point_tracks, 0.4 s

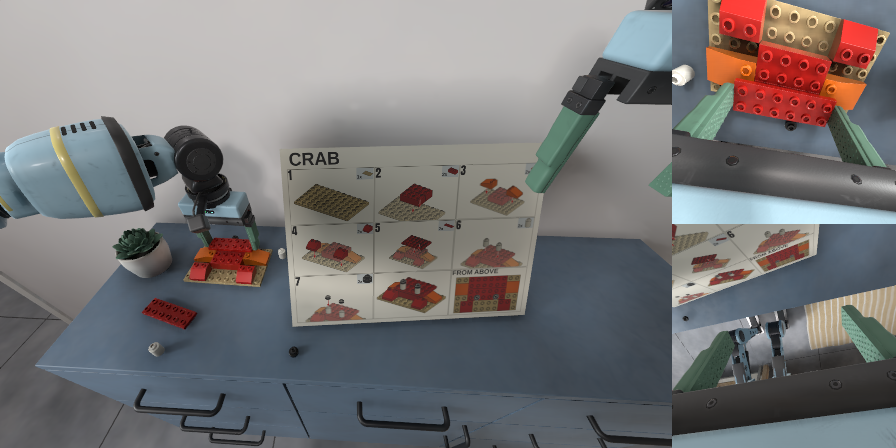R 256 -43 238, 0 73 68, 100 3 -3, 110. L -226 38 541, 0 72 69, -100 -6 6, 95. Base. Camera 437, 0 -73 -68
0: (747.1, 13.1, 0.156)
1: (534.7, 176.2, 0.240)
2: (676.9, 179.9, 0.235)
10: (211.5, 196.6, 0.458)
11: (204.8, 239.2, 0.545)
12: (256.5, 242.5, 0.538)
base: (0.000, 0.000, 0.000)

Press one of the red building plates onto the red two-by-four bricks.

0: (741.5, 14.0, 0.158)
1: (532.8, 175.7, 0.242)
2: (674.1, 179.3, 0.237)
10: (214.1, 204.1, 0.470)
11: (209.8, 245.1, 0.555)
12: (254.7, 248.0, 0.549)
